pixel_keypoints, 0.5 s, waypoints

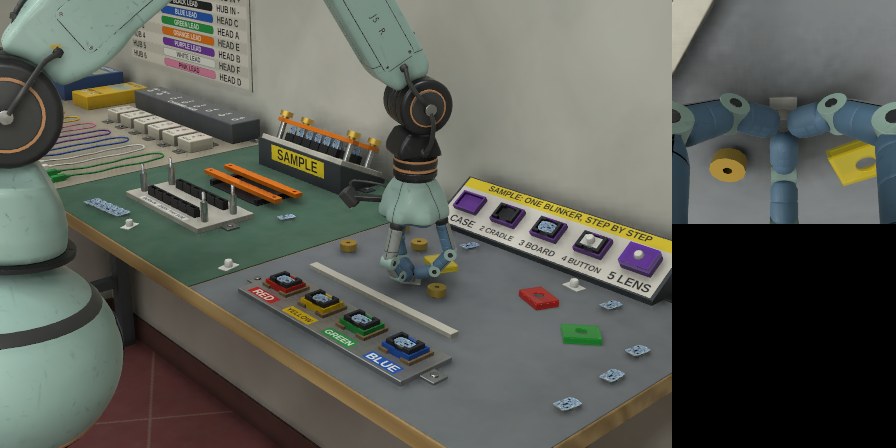R 106 75 1247, 0 93 36, 65 -28 71, 7, tips 0 -12 132, 10 6 132, -9 5 132. Base. Camera 1327, 0 -93 -36

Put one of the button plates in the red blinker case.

R573436493567561495574554491t500503499i497498498m503498498 B500500500
